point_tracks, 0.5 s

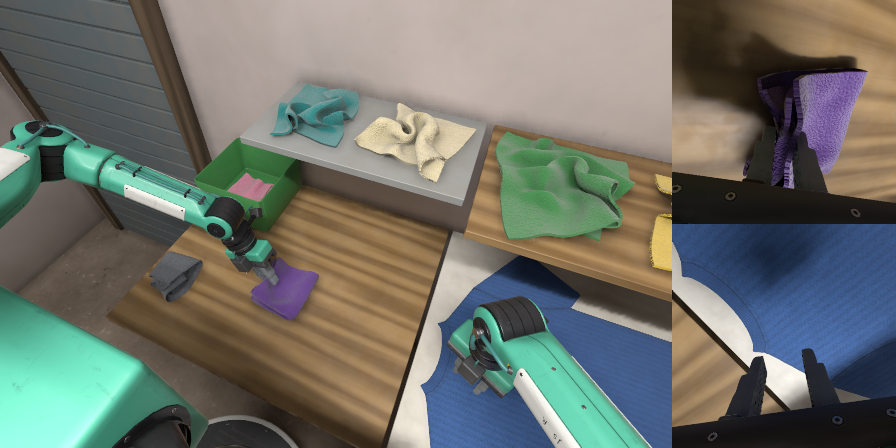R 243 279 654, 2 66 75, 62 58 -53, 36. L -165 137 898, 36 72 59, 84 2 -55, 17. Base. Camera 808, -1 -66 -75
0: (488.3, 349.9, 0.564)
1: (456.2, 363.9, 0.668)
2: (481.1, 388.7, 0.639)
10: (244.2, 244.7, 0.827)
11: (274.3, 278.5, 0.888)
12: (263.5, 276.9, 0.908)
base: (0.000, 0.000, 0.000)

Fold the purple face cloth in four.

0: (488.3, 350.0, 0.564)
1: (456.2, 364.0, 0.668)
2: (481.1, 388.7, 0.639)
10: (236.2, 224.8, 0.782)
11: (267.7, 261.8, 0.843)
12: (259.0, 260.9, 0.859)
